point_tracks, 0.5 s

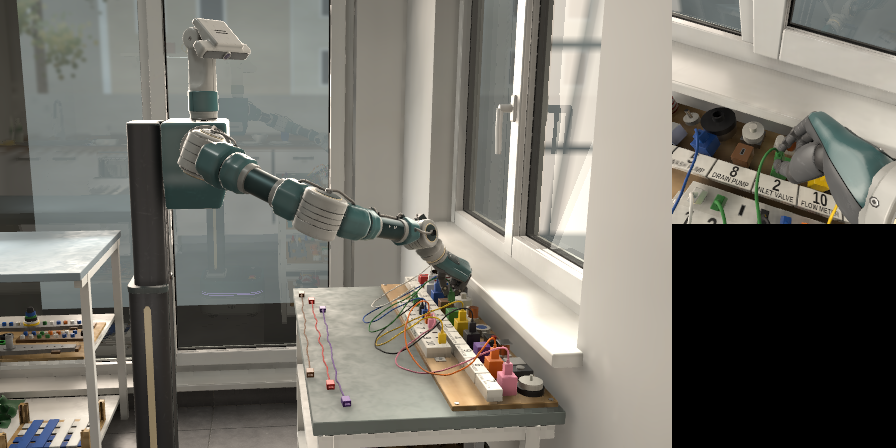R 303 173 1811, -2 81 59, 100 0 3, 4, tips 13 33 125, 16 59 126, 7 45 63, -10 42 56, -21 41 51. Base. Camera 1434, 1 -98 -20
0: (456.4, 253.6, 1.739)
1: (446.3, 289.4, 1.810)
2: (455.5, 289.3, 1.811)
3: (0.013, 0.033, 0.125)
4: (0.016, 0.059, 0.126)
5: (0.007, 0.045, 0.063)
6: (-0.010, 0.042, 0.056)
7: (-0.021, 0.041, 0.051)
base: (0.000, 0.000, 0.000)

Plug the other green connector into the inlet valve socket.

0: (458.0, 256.7, 1.740)
1: (449.0, 292.7, 1.810)
2: (456.6, 292.6, 1.811)
3: (0.017, 0.052, 0.119)
4: (0.019, 0.041, 0.119)
